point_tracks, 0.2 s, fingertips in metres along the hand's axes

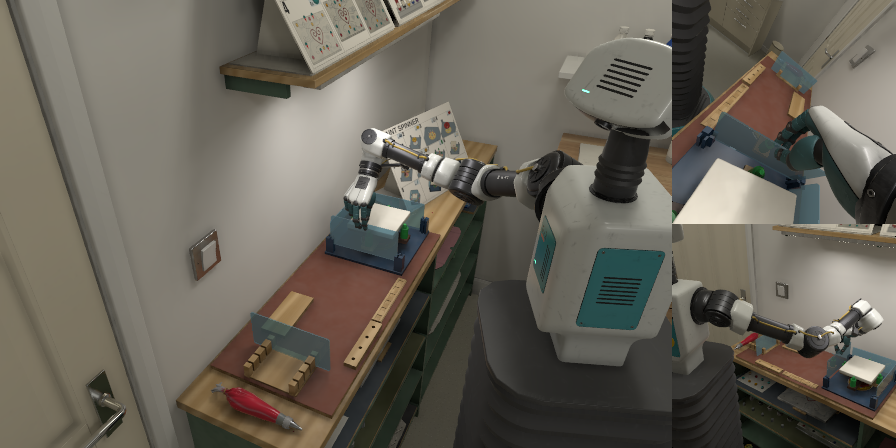R 80 1 1523, 0 89 45, -46 40 -79, 0, tips 15 39 125, 23 53 126, 6 53 126, -10 43 56, -22 42 51. Base. Camera 970, -1 -84 -54
0: (363.8, 184.6, 1.469)
1: (364.2, 221.9, 1.531)
2: (361.2, 224.6, 1.515)
3 thumb: (0.015, 0.039, 0.125)
4 index: (0.023, 0.053, 0.126)
5 middle: (0.006, 0.053, 0.126)
6 ring: (-0.010, 0.043, 0.056)
7 little: (-0.022, 0.042, 0.051)
base: (0.000, 0.000, 0.000)

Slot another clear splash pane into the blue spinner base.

0: (363.7, 186.5, 1.472)
1: (364.0, 223.7, 1.534)
2: (361.1, 226.4, 1.518)
3 thumb: (0.017, 0.051, 0.120)
4 index: (0.023, 0.048, 0.124)
5 middle: (0.006, 0.048, 0.122)
6 ring: (-0.011, 0.043, 0.056)
7 little: (-0.021, 0.041, 0.052)
